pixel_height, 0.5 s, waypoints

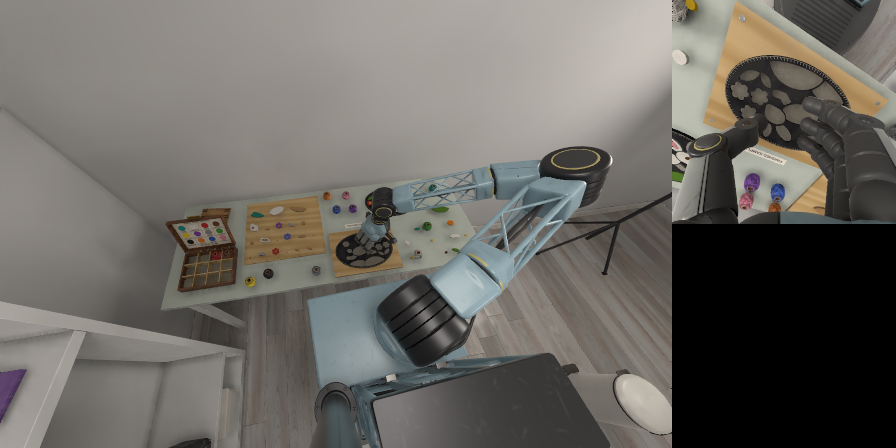R 163 887 479, -1 100 0, -82 -1 -57, 44, tips 0 -35 176, 30 32 178, 0 33 178, -30 32 178. Base. Head -12 57. Camera 988, 0 84 54, 100 0 0

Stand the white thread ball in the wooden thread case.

R418245101500503499501t500500500i500500500m500501500r500500500 B500500500
